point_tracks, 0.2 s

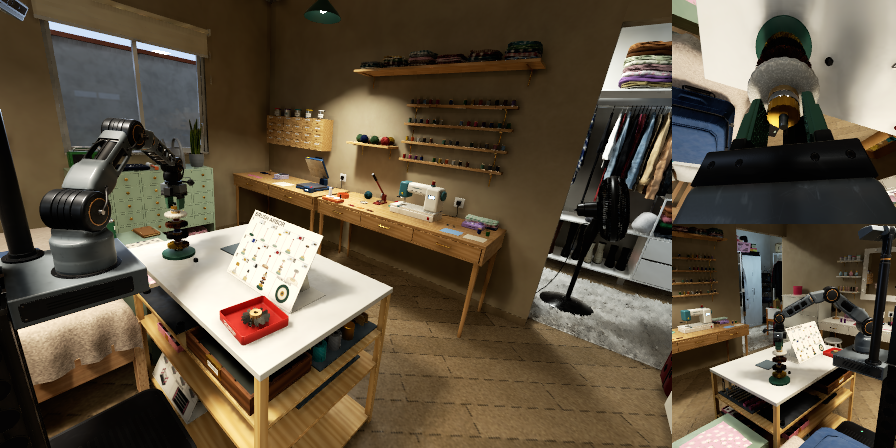R -741 -84 1388, -8 95 31, 98 12 -13, 42. Base. Camera 1428, 8 -95 -31
0: (172.2, 178.9, 1.351)
1: (168.3, 204.0, 1.392)
2: (180.7, 205.5, 1.384)
base: (0.000, 0.000, 0.000)

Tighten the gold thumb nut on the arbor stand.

0: (172.2, 178.9, 1.351)
1: (172.3, 204.4, 1.390)
2: (176.7, 205.0, 1.387)
